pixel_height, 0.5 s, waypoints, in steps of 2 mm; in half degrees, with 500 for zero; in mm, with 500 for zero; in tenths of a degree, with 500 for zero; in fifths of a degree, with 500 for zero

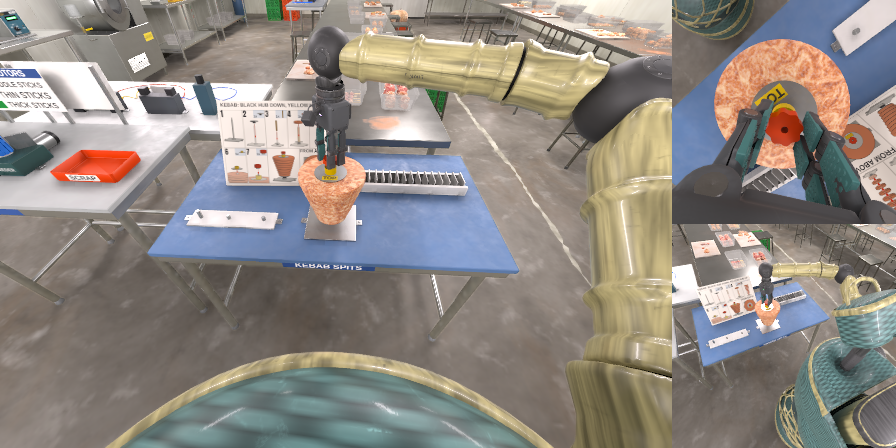R -13 363 588, 0 100 0, -54 0 84, 36. Base. Head 6 47. Camera 1316, 0 73 68, 100 0 0

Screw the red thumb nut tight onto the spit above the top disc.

R330155476499621500490 B500500500
